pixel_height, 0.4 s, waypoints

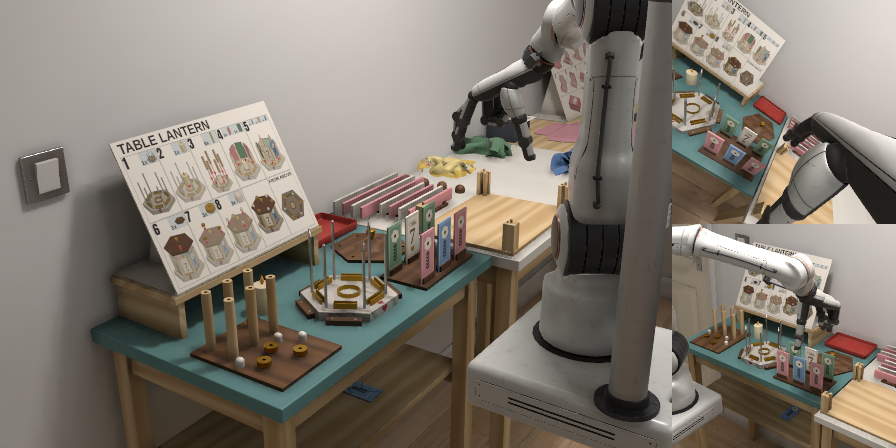R 317 451 1621, 0 100 0, -79 0 61, 136, tips 21 -16 175, 33 148 177, 9 149 178, -14 56 99, -30 55 87. Base. Camera 720, -1 35 94, 100 3 0

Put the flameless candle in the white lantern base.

R477140287500513500477t500515501i501482501m500484500r500501494l500501497 B500500500
